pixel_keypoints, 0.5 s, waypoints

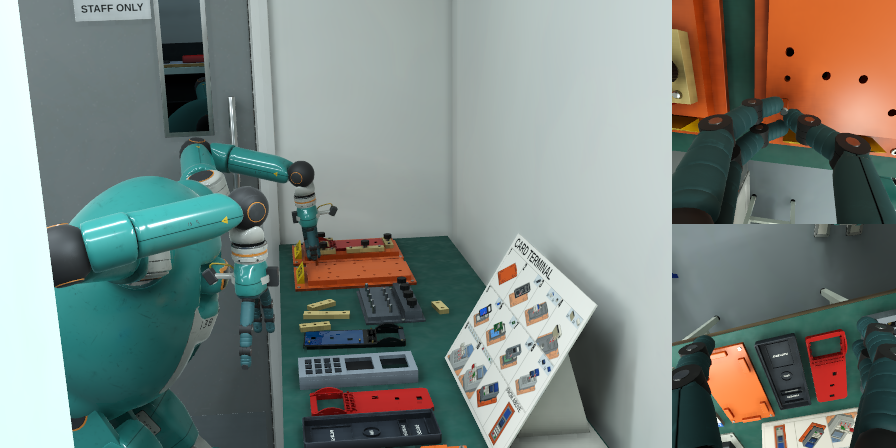R -137 200 1431, 4 96 27, 12 -27 96, 126, tips 0 -75 146, 12 74 147, -12 74 147. L -61 84 2325, 14 93 34, 10 33 -94, 0, tips 0 8 144, 12 -9 147, -12 -3 144. Base. Camera 720, -4 -97 -25

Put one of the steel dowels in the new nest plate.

R415574500 L471487500477548500477544500t500495498i500509496m500501499 B500500500
